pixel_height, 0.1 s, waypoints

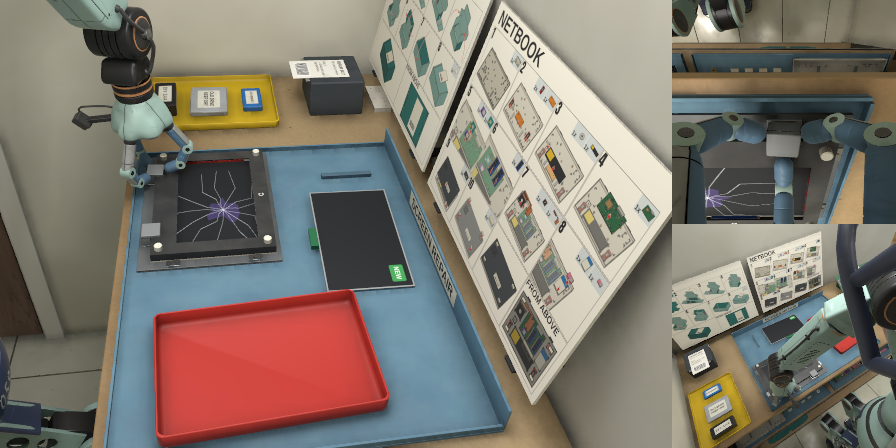R -270 639 880, 8 100 2, 34 -5 94, 35, tips 0 -27 132, 22 13 133, -21 12 133. Base. Camera 662, 4 64 77, 100 -6 0

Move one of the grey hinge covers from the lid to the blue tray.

R154172023500500500498t500500500i500500500m503499500 B500500500
